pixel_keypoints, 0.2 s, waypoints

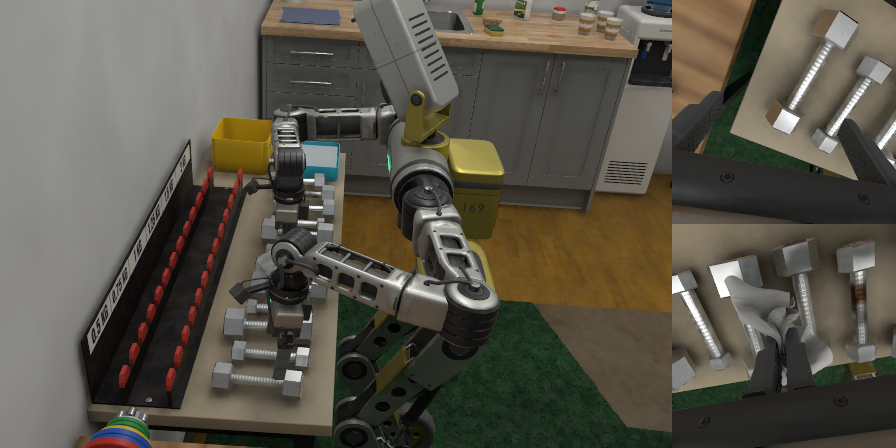R -110 48 1531, -6 86 51, 2 -51 86, 6. L -106 221 1201, -19 85 49, -18 -52 84, 110. Base. Camera 942, 5 -86 -52

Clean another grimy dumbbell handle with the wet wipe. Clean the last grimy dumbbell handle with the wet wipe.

R456453515454527513455515516 L450604500436649500443723500 B500500500
